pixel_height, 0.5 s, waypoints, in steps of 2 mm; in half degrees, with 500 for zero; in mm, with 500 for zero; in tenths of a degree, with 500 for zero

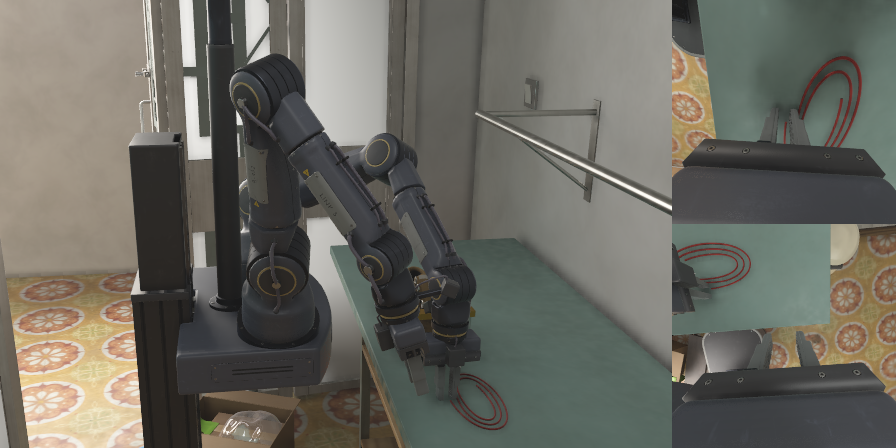R 135 603 1084, 27 96 3, 14 -1 -99, 34. L 216 741 1286, 0 100 0, 98 0 21, 15. Base. Camera 1535, 0 30 95, 100 0 0

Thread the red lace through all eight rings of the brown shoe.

R417379466 L464411396500471500500
